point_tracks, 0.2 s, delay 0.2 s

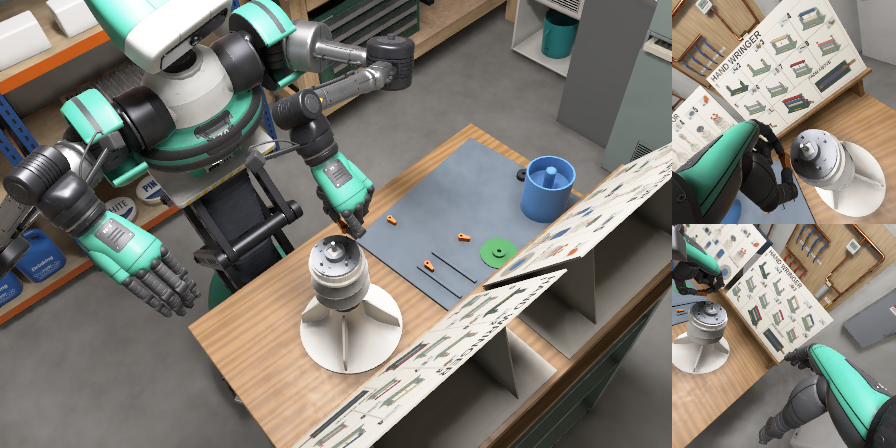R -256 81 853, 12 60 79, 85 34 -39, 96, tips 15 -12 123, 21 106 124, 4 106 125, -13 107 122, -28 104 102. L 16 6 1007, 12 60 79, -63 -57 53, 11, tips 18 -28 107, 18 -64 108, 6 -45 63, -10 -42 56, -22 -42 51. Base. Camera 1964, -12 -60 -79
0: (127.8, 229.8, 0.758)
1: (132.0, 263.7, 0.875)
2: (190.5, 293.9, 0.830)
3: (0.015, -0.012, 0.123)
4: (0.021, 0.106, 0.124)
5: (0.004, 0.106, 0.125)
6: (-0.013, 0.107, 0.122)
7: (-0.028, 0.104, 0.102)
10: (336.0, 181.3, 0.912)
11: (338.5, 221.5, 1.015)
12: (350.0, 231.9, 0.999)
13: (0.018, -0.028, 0.107)
14: (0.018, -0.064, 0.108)
15: (0.006, -0.045, 0.063)
16: (-0.010, -0.042, 0.056)
17: (-0.022, -0.042, 0.051)
base: (0.000, 0.000, 0.000)

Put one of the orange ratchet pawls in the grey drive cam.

0: (128.1, 228.8, 0.758)
1: (132.3, 262.9, 0.875)
2: (190.9, 293.0, 0.830)
10: (336.9, 191.5, 0.924)
11: (341.3, 232.1, 1.025)
12: (348.7, 238.7, 1.014)
13: (0.018, -0.033, 0.104)
14: (0.019, -0.057, 0.105)
16: (-0.010, -0.042, 0.057)
17: (-0.021, -0.042, 0.051)
